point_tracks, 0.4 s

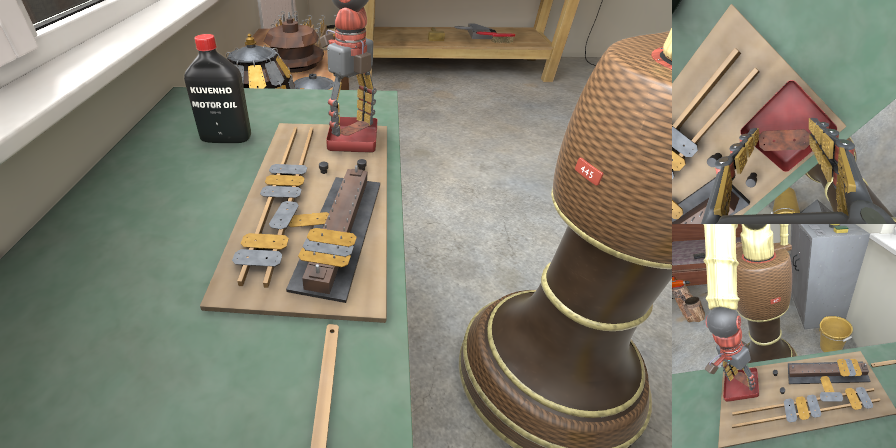R 35 -241 960, 3 76 65, 75 -44 49, 79. Camera 504, -2 -76 -65
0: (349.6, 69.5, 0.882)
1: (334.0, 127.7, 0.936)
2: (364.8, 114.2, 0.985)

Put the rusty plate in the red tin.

0: (349.4, 81.9, 0.901)
1: (331.7, 139.3, 0.951)
2: (366.5, 123.4, 1.007)
